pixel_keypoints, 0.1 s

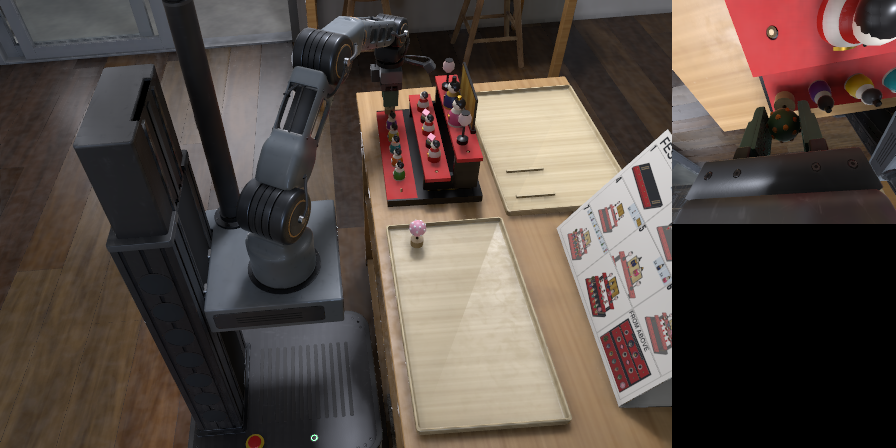R 142 -334 1544, 7 69 72, 3 72 -70, 35. Base. Camera 962, -6 -70 -72

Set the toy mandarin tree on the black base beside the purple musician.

R553251500552304499553318503 B500500500
